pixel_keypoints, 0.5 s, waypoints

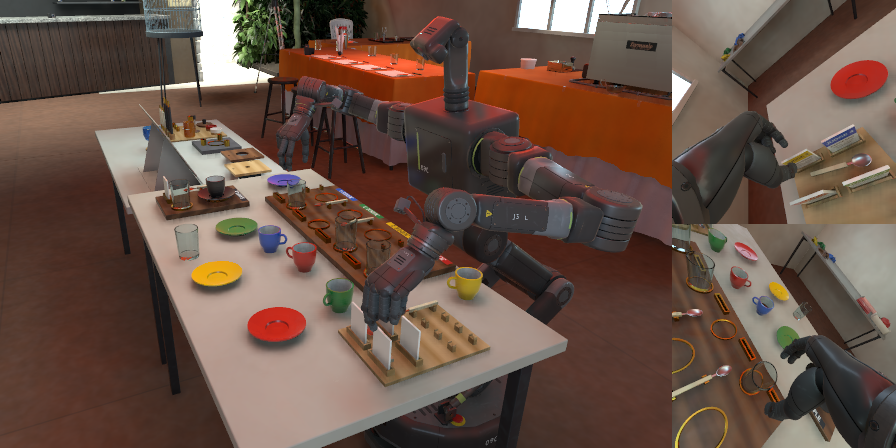R -117 -182 1565, -1 91 40, -54 33 -77, 72, tips 15 3 124, 24 90 125, 6 90 125, -10 40 66, -21 39 59. L 83 167 912, -4 92 38, 86 -16 49, 15, tips 15 -26 125, 15 -68 126, 6 -44 74, -10 -40 66, -21 -39 59. Base. Camera 622, 1 -91 -40

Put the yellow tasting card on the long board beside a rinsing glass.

R459347501468402498451412503t500500500i500500500m500499500r500501500l501500500 L551552505553642503539648506t500494500i500506500m500500500r500499499l500500500
